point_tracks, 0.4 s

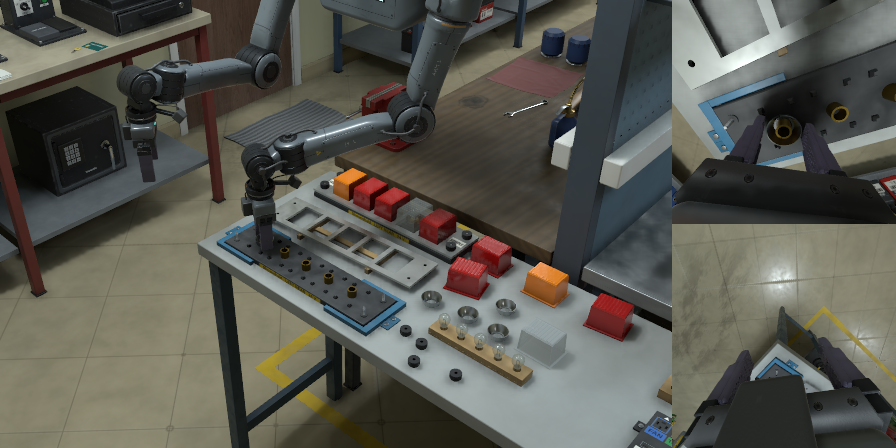R -437 -137 1893, 1 83 56, -13 -56 82, 94. L -174 32 1941, 1 83 56, 28 54 -80, 53. Base. Camera 1154, -1 -83 -56
0: (141.7, 118.7, 1.825)
1: (147.7, 177.0, 1.846)
2: (150.5, 152.8, 1.939)
10: (259.8, 194.2, 1.874)
11: (266.2, 244.8, 1.912)
12: (259.8, 228.2, 1.970)
base: (0.000, 0.000, 0.000)

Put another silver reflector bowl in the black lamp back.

10: (261.9, 188.0, 1.859)
11: (268.5, 239.8, 1.895)
12: (261.6, 221.9, 1.958)
